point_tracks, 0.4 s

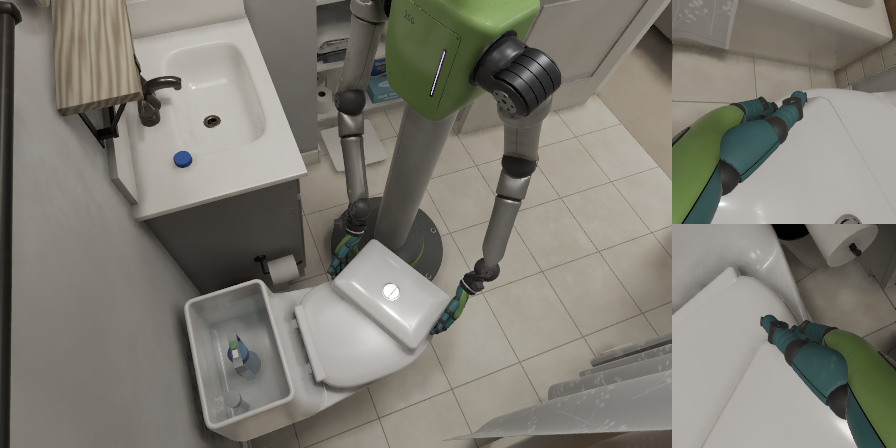R 52 164 1355, 31 95 -2, -70 24 67, 16, tips 69 88 87, 31 116 117, 5 121 125, -17 112 120, -42 98 103. L 292 273 1303, -91 17 37, -21 -97 -9, 18, tips 69 -87 86, 30 -116 117, 7 -124 124, -18 -115 119, -43 -98 102. Camera 1364, 3 -47 -88
0: (339.4, 238.2, 1.357)
1: (354.6, 272.0, 1.343)
2: (346.7, 273.7, 1.367)
3: (0.069, 0.088, 0.087)
4: (0.031, 0.116, 0.117)
5: (0.005, 0.121, 0.125)
6: (-0.017, 0.112, 0.120)
7: (-0.042, 0.098, 0.103)
10: (466.3, 305.7, 1.258)
11: (426.0, 303.5, 1.301)
12: (428.3, 314.8, 1.304)
13: (0.069, -0.087, 0.086)
14: (0.030, -0.116, 0.117)
15: (0.007, -0.124, 0.124)
16: (-0.018, -0.115, 0.119)
17: (-0.043, -0.098, 0.102)

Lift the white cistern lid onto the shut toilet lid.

0: (345.4, 241.1, 1.352)
1: (360.2, 275.1, 1.335)
2: (355.5, 276.5, 1.350)
3: (0.068, 0.088, 0.086)
4: (0.024, 0.106, 0.122)
5: (0.005, 0.111, 0.129)
6: (-0.025, 0.125, 0.114)
7: (-0.042, 0.084, 0.107)
10: (460.6, 304.5, 1.269)
11: (421.0, 302.8, 1.308)
12: (421.9, 309.4, 1.311)
15: (0.001, -0.103, 0.131)
16: (-0.014, -0.096, 0.125)
17: (-0.038, -0.088, 0.107)
